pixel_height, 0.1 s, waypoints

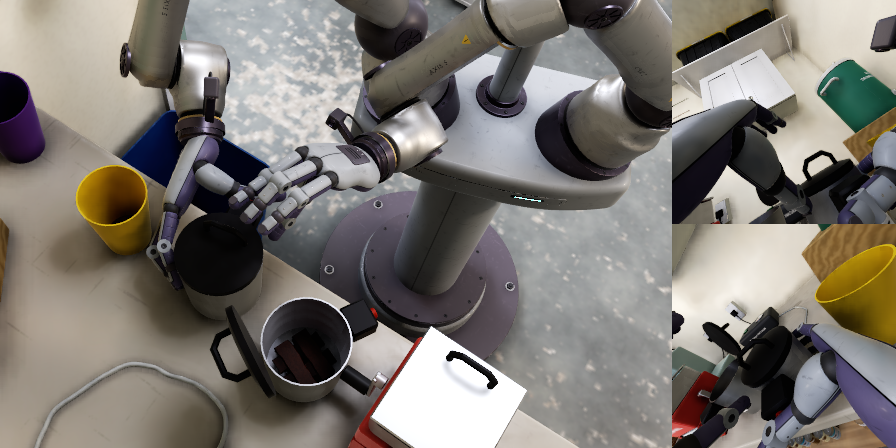R -71 845 389, 67 24 -71, -74 16 -65, 106, tips 17 -37 118, 31 135 124, 5 136 124, -20 135 120. L -30 752 381, -70 34 -63, 25 94 22, 106, tips 17 13 136, 28 -115 137, 6 -116 138, -18 -116 134. Camera 913, 7 89 45, 100 -7 0

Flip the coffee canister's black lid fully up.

R231244068500501500500t500502501i500498500m500499500r500501500 L249222159t500500500m500500500
